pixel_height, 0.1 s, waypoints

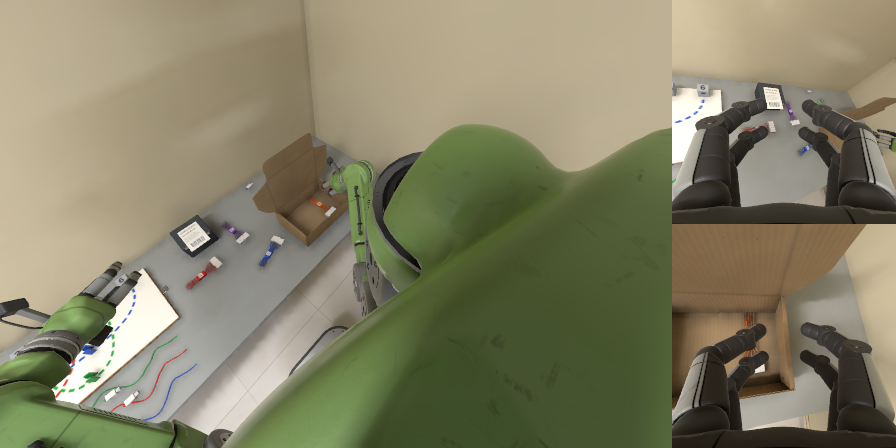R -13 675 622, -33 75 58, 70 -22 68, 37, tips 18 -27 146, 18 27 147, -18 27 147, -18 -27 146. L -474 471 154, -26 49 84, 78 -41 48, 38, tips 18 27 147, 18 -27 146, -18 -27 146, -18 26 147. Base. Head -47 58. Camera 827, 0 85 53, 100 0 0

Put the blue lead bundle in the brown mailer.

R332181151500500500499t500500500i500500500m500500500r500500500 L114278355500500500500i500500501m500500501r500500500 B569504376
